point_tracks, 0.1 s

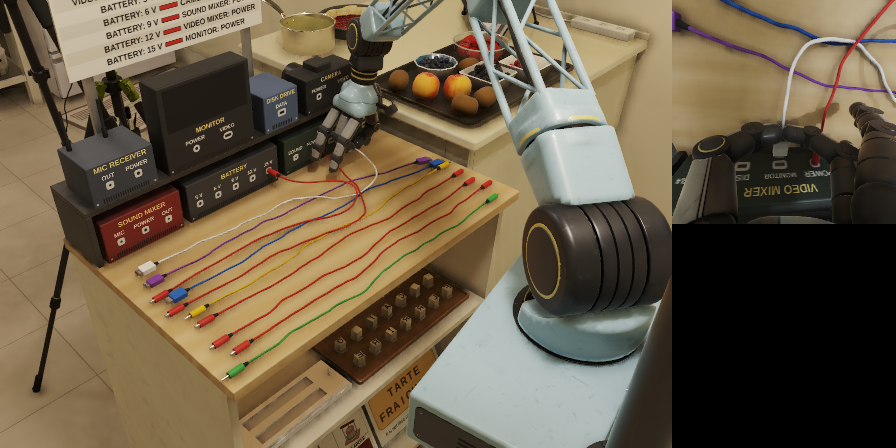R 41 -182 1594, -12 81 57, -70 34 -63, 0, tips 0 -13 159, 30 94 176, 0 7 161, -30 94 176. Camera 832, 0 -81 -59
0: (358.7, 101.7, 1.525)
1: (354.6, 146.3, 1.600)
2: (349.0, 148.5, 1.587)
3: (0.000, -0.013, 0.159)
4: (0.030, 0.094, 0.176)
5: (0.000, 0.007, 0.161)
6: (-0.030, 0.094, 0.176)

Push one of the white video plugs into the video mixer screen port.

0: (354.2, 101.3, 1.534)
1: (350.5, 145.7, 1.609)
2: (344.7, 147.9, 1.596)
3: (0.000, -0.004, 0.153)
5: (0.000, -0.006, 0.153)
